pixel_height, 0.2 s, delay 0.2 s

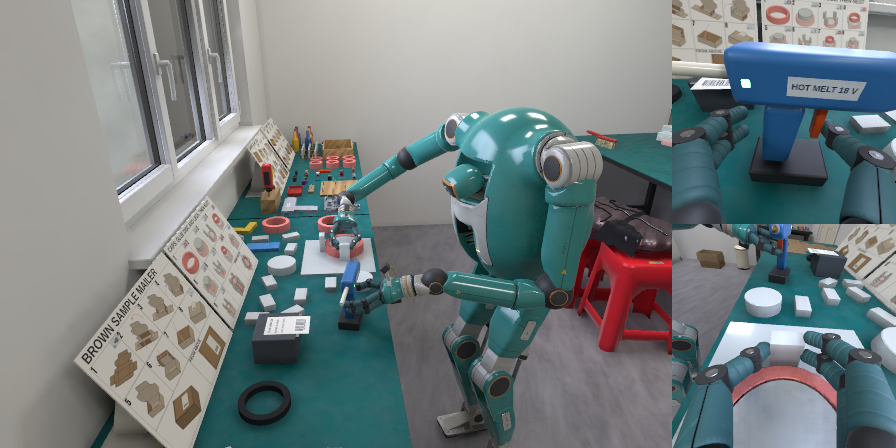R 5 695 1458, -4 41 -91, -99 -14 -2, 32, tips 0 -22 146, 12 29 146, -12 25 146. L 16 675 1075, -95 27 15, 16 -1 99, 77, tips 0 47 146, 12 -47 146, -12 -47 146. Base. Camera 761, -2 39 92, 100 4 0

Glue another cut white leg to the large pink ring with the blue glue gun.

R344243066500500500484t500506498i500498500m500492498 L351296085500500500497t500497499i500500500m500500500 B500500500
